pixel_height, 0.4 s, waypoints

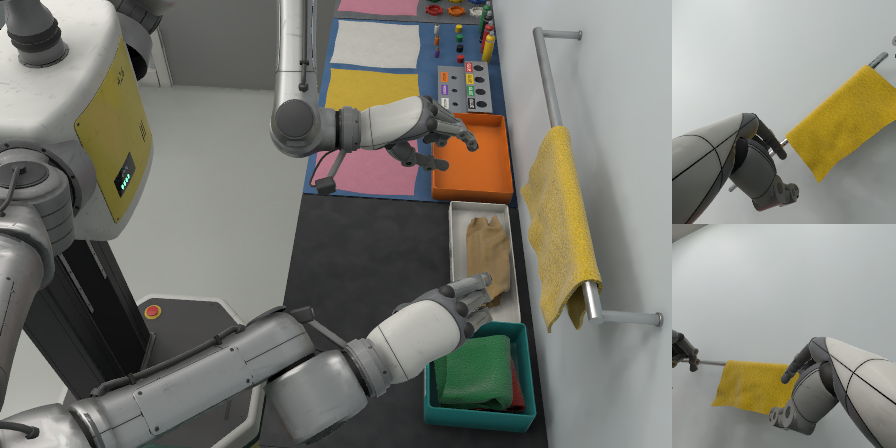R 154 630 421, 61 44 66, 62 -78 -6, 23, tips 14 23 134, 17 78 135, 6 47 80, -11 44 71. L 171 629 657, 78 62 7, -62 78 5, 24, tips 14 -23 134, 16 -78 135, 7 -47 80, -11 -43 71. Base. Camera 1036, 0 77 64, 100 0 0

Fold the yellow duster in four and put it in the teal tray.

R459291406500500502500t500500500i500500500m500500500r501500500 L451153407501500503501t500500500i500500500m500500500r500500500 B500500500
